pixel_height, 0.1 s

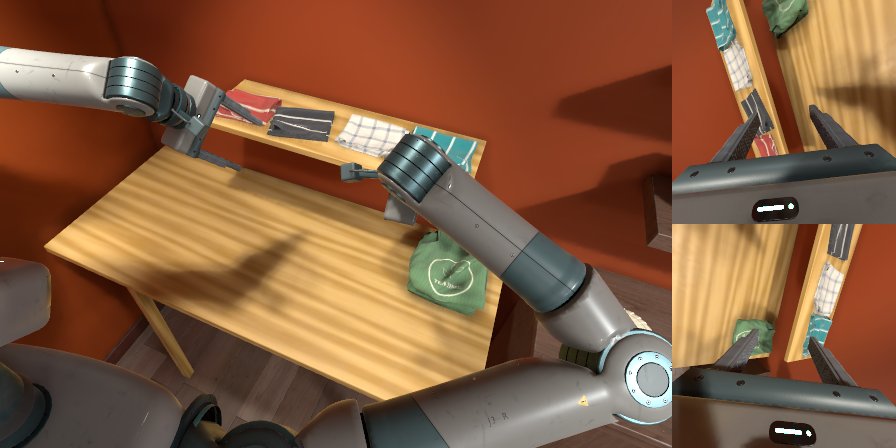R 136 523 563, 13 75 65, 22 -67 71, 90. L -180 516 693, 45 75 48, -43 66 -62, 90. Base. Camera 983, 1 74 67, 100 -2 0

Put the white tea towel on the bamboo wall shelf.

R409202449499508506500 L230147460496496499500 B500500500
